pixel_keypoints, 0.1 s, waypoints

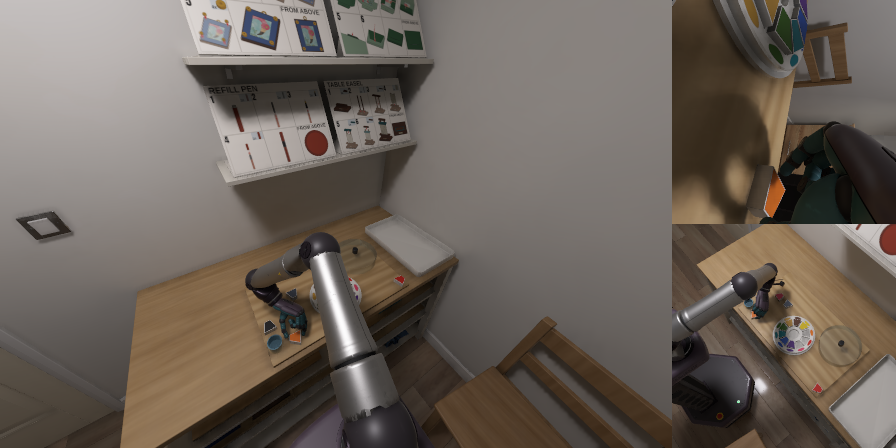R -147 391 804, 9 100 -3, 99 -8 12, 28, tips 15 17 124, 15 76 126, 6 43 74, -10 40 66, -21 39 60. Base. Camera 831, 0 -81 -59

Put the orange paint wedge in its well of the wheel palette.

R456614497454665500464663499t500505500i500492500m500500500r500500500l500500500 B500500500
